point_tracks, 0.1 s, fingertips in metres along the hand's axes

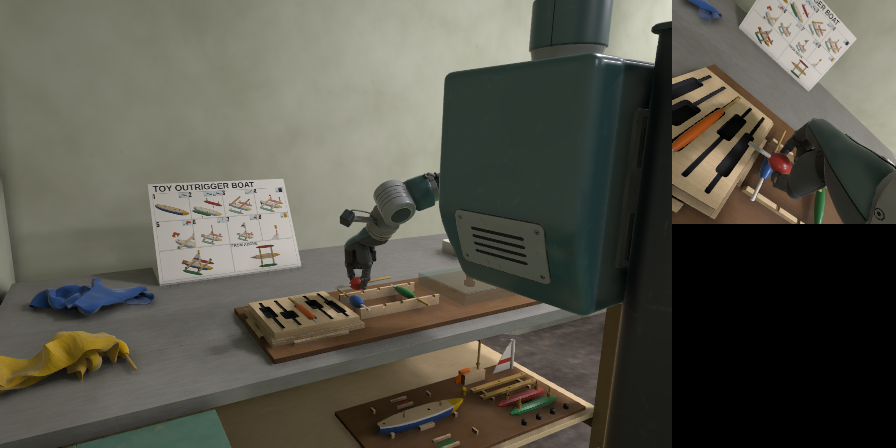R 50 130 1065, -1 98 20, -51 -18 84, 13, tips 15 27 124, 15 67 126, 7 44 67, -10 41 59, -21 40 54. Base. Camera 422, 1 -98 -20
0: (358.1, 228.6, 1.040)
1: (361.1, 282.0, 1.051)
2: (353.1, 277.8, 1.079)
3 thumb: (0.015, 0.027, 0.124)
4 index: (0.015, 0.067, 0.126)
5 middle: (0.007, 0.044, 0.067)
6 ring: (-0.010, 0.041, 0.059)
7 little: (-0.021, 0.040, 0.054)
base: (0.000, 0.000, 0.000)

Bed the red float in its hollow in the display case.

0: (340.7, 230.3, 1.019)
1: (343.0, 283.6, 1.037)
2: (335.8, 281.7, 1.049)
3 thumb: (0.015, 0.033, 0.123)
4 index: (0.016, 0.061, 0.124)
